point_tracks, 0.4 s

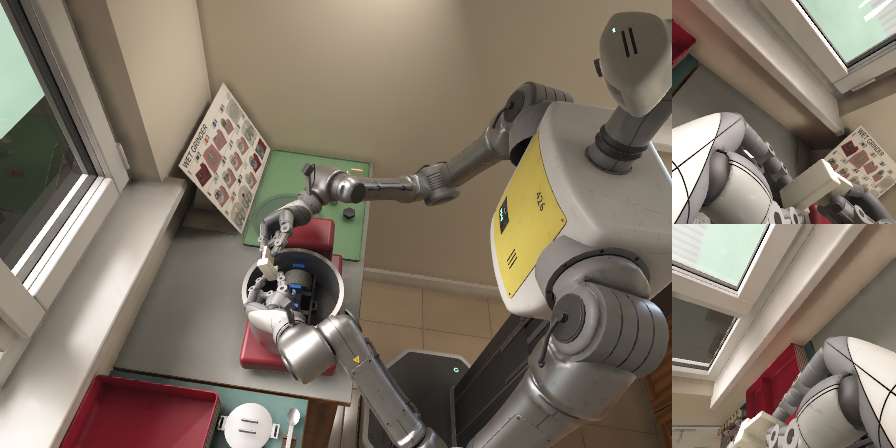R -146 62 969, -12 75 -65, -90 20 39, 0, tips 16 38 134, 18 59 136, 7 49 68, -11 47 60. L -138 119 951, 9 -61 79, 92 -24 -30, 8, tips 16 -34 134, 19 -67 136, 7 -49 68, -11 -47 60. Base. Camera 1101, 8 -65 -76
0: (279.7, 211.3, 1.048)
1: (272.6, 250.4, 0.965)
2: (265.0, 252.0, 0.973)
3: (0.016, 0.038, 0.134)
4: (0.018, 0.059, 0.136)
5: (0.007, 0.049, 0.068)
6: (-0.011, 0.047, 0.060)
10: (258.6, 321.6, 0.857)
11: (277.1, 276.6, 0.947)
12: (265.6, 279.2, 0.955)
13: (0.016, -0.034, 0.134)
14: (0.019, -0.067, 0.136)
15: (0.007, -0.049, 0.068)
16: (-0.011, -0.047, 0.060)
base: (0.000, 0.000, 0.000)

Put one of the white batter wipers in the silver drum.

0: (293.5, 188.2, 1.103)
1: (286.9, 225.7, 1.027)
2: (276.7, 227.7, 1.041)
3: (0.016, 0.032, 0.134)
4: (0.017, 0.068, 0.136)
5: (0.007, 0.049, 0.074)
6: (-0.011, 0.044, 0.066)
10: (256.1, 327.6, 0.841)
11: (277.6, 285.3, 0.937)
12: (269.0, 286.1, 0.942)
13: (0.020, -0.063, 0.122)
14: (0.023, -0.036, 0.122)
15: (0.007, -0.048, 0.069)
16: (-0.011, -0.046, 0.060)
